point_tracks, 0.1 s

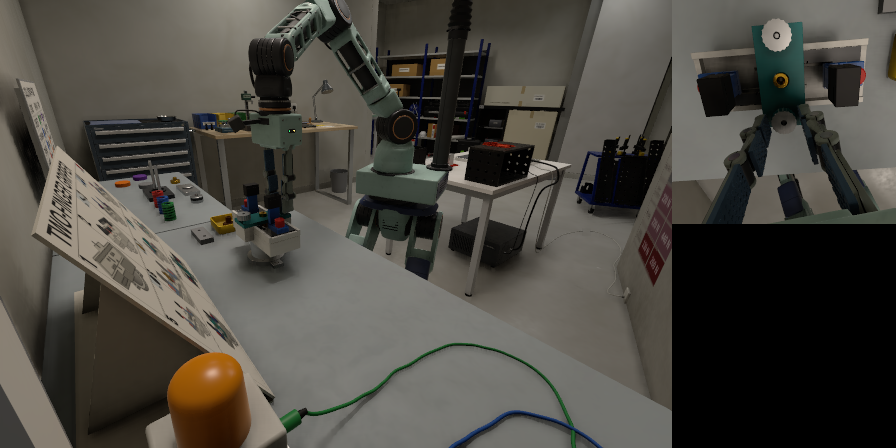R -123 -53 697, -1 92 39, -75 -26 60, 35. Base. Camera 349, 1 -92 -38
0: (276.2, 144.1, 0.651)
1: (287.6, 202.0, 0.680)
2: (271.5, 196.6, 0.713)
base: (0.000, 0.000, 0.000)

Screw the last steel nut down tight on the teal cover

0: (276.2, 144.1, 0.651)
1: (282.5, 200.2, 0.691)
2: (276.7, 198.3, 0.703)
